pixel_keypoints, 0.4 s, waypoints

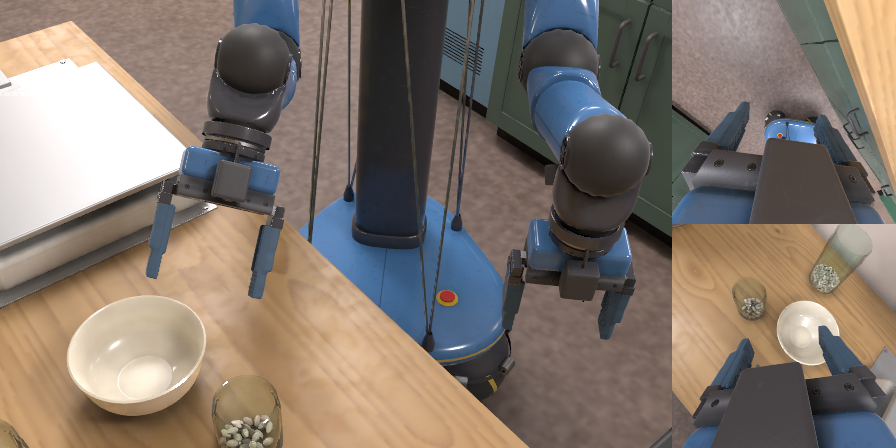R -131 52 791, -21 98 -4, -94 -21 -26, 94. L 242 103 861, -1 74 67, -99 -9 9, 94. Camera 1557, 1 -74 -67

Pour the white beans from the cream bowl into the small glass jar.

R396348472424542472314507472 L742520500
